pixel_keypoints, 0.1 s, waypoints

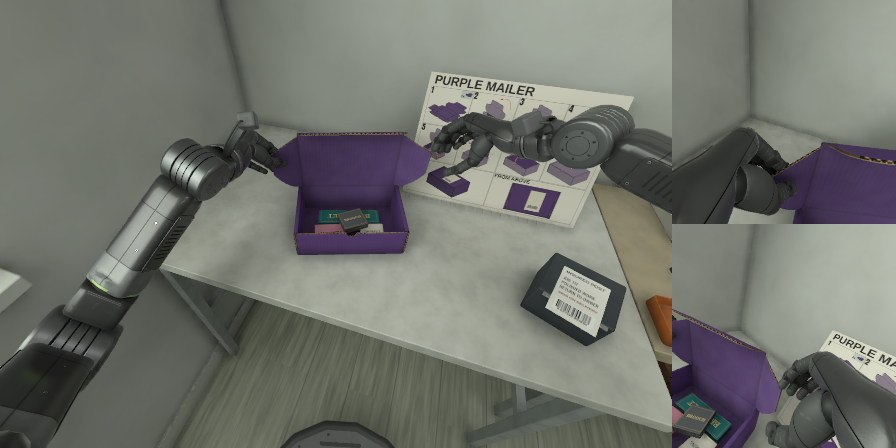R 212 -128 567, -49 42 76, -20 -90 38, 41, tips 15 19 124, 21 75 125, 4 75 125, -13 76 122, -27 77 110. L -119 -137 622, 60 18 78, 39 79 -47, 0, tips 16 -39 124, 21 -51 126, 4 -50 125, -12 -46 120, -28 -49 110. Base. Head 3 44. Camera 544, 0 -67 -75

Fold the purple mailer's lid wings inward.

R665333513608411506603370515t500500500i500500500m500500500r500500500l500500500 L395370501445411498442398503t498468483i498523489m500504498r501504498l500499500 B501500500 E502500
